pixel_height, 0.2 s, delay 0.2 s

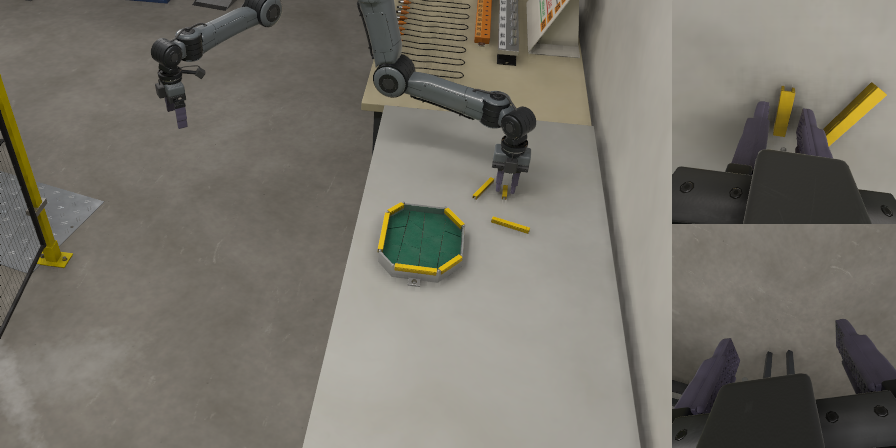R -474 1242 1910, 0 100 0, -46 0 89, 94. L 475 1275 1612, 0 100 0, -97 0 22, 29. Base. Camera 1301, 0 66 75, 100 -1 0

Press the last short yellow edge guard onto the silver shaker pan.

R176114059 L504189016499500499471 B500500500
